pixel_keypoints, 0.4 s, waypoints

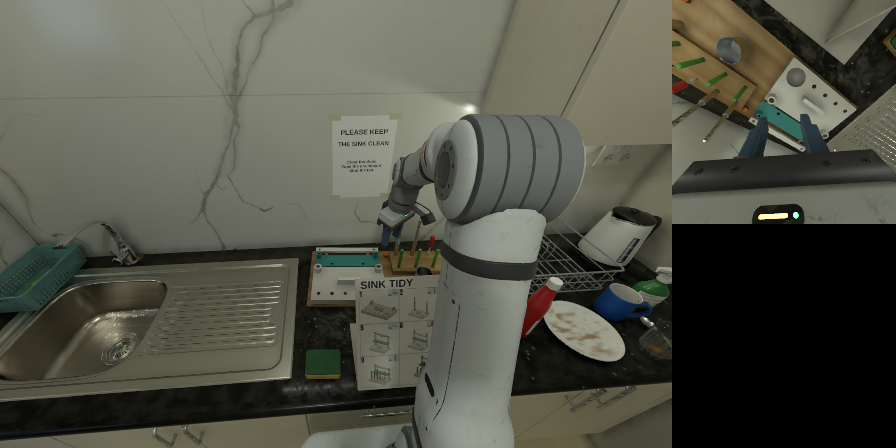R 162 40 760, -6 71 70, -75 43 -50, 42. Base. Camera 1634, 0 -80 -60

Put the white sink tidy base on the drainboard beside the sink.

R539495573537529564531549549 B500500500
